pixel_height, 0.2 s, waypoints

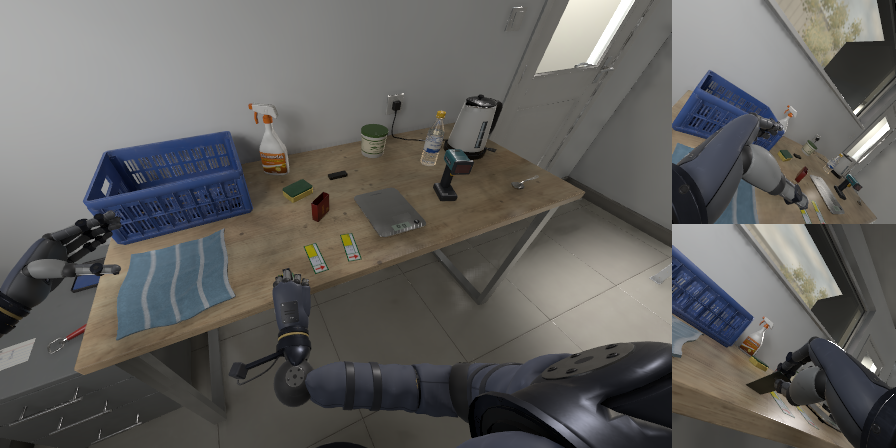R -117 533 357, -10 54 83, -11 -84 53, 0, tips 15 41 123, 23 52 125, 7 53 125, -10 40 62, -21 40 55. L -395 339 310, 87 10 49, 46 21 -86, 96, tips 15 12 123, 21 -106 124, 4 -106 125, -13 -107 122, -28 -104 102. Camera 590, 0 69 72, 100 0 0

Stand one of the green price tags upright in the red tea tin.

R290260093491490491500t501507497i499495498m499495498r500500498l500500499 L109241251500500500500
